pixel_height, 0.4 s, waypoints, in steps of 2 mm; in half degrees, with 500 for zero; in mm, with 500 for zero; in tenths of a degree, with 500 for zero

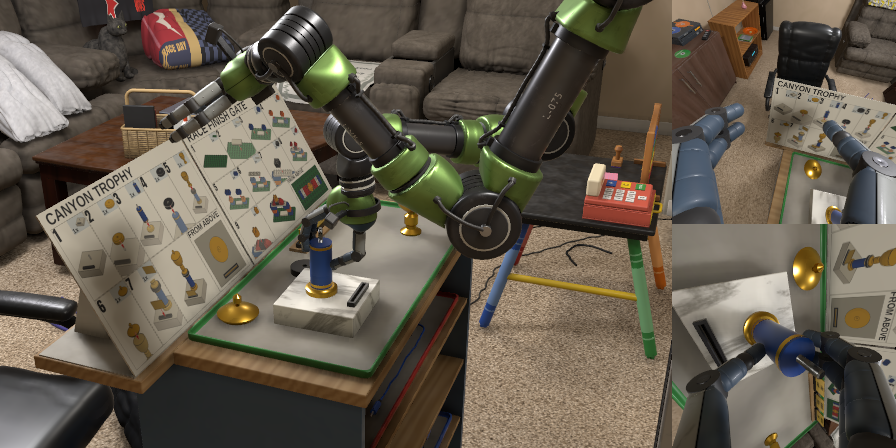R -29 691 1411, -46 86 23, -78 -51 37, 38, tips 0 -28 145, 12 28 146, -12 26 146. L -219 385 1239, -80 57 17, 20 0 98, 87, tips 0 53 146, 12 -51 147, -12 -52 147. Base. Camera 1614, 0 41 91, 100 1 0

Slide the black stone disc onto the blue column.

R320252462500604501485t500519494i500486496m500488497 L186116614500500500501t500500500i500500500m500500500 B500500500
